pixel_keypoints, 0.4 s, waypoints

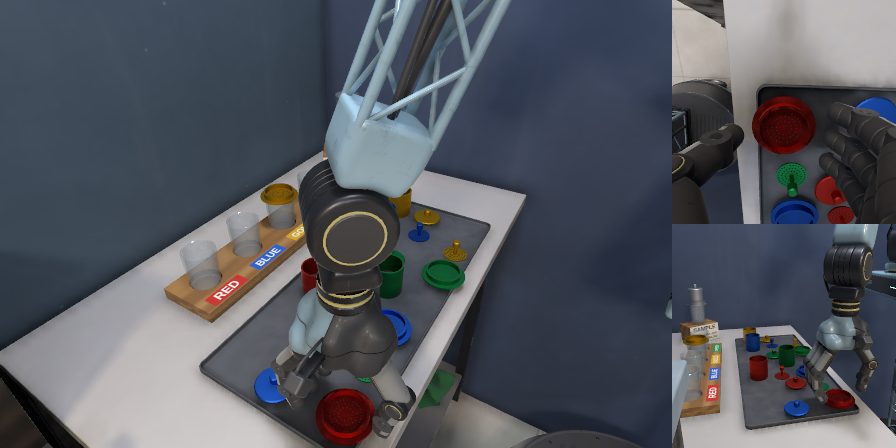R 11 222 533, 1 83 55, -83 -30 47, 84, tips 0 -55 176, 30 52 178, 0 53 178, -30 52 178. Camera 530, -2 -83 -55

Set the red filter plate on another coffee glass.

R509676523531791537487751504t500513500i500489500m500487500r500489500
